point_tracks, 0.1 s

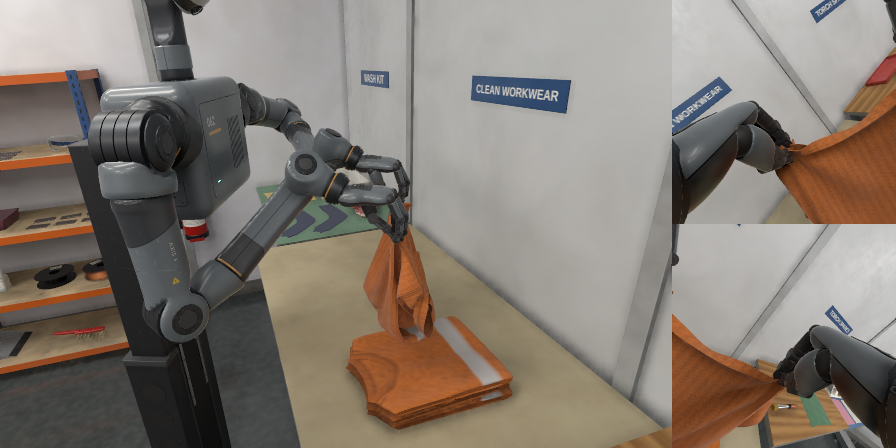R 121 16 837, 47 84 26, 86 -37 -34, 0, tips 12 43 122, 23 44 123, 6 54 128, -13 48 121. L 157 -66 1030, 46 85 26, -87 37 33, 0, tips 16 -39 124, 24 -53 124, 6 -52 126, -13 -48 121. Base. Camera 791, -6 -92 -38
0: (368.0, 179.6, 0.805)
1: (389.9, 232.8, 0.840)
2: (398.8, 229.2, 0.834)
3: (0.012, 0.043, 0.122)
4: (0.023, 0.044, 0.123)
5: (0.006, 0.054, 0.128)
6: (-0.013, 0.048, 0.121)
10: (376.7, 154.0, 0.999)
11: (393.8, 198.4, 1.033)
12: (401.2, 195.2, 1.027)
13: (0.016, -0.039, 0.124)
14: (0.024, -0.053, 0.124)
15: (0.006, -0.052, 0.126)
16: (-0.013, -0.048, 0.121)
base: (0.000, 0.000, 0.000)

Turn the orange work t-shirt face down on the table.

0: (367.9, 179.6, 0.806)
1: (389.8, 232.8, 0.840)
2: (398.7, 229.1, 0.834)
3: (0.023, 0.075, 0.103)
4: (0.022, 0.026, 0.112)
5: (0.006, 0.035, 0.118)
6: (-0.012, 0.048, 0.121)
10: (376.6, 153.9, 0.999)
11: (393.8, 198.2, 1.033)
12: (401.1, 195.1, 1.027)
13: (0.023, -0.078, 0.102)
14: (0.022, -0.031, 0.113)
15: (0.006, -0.037, 0.117)
base: (0.000, 0.000, 0.011)
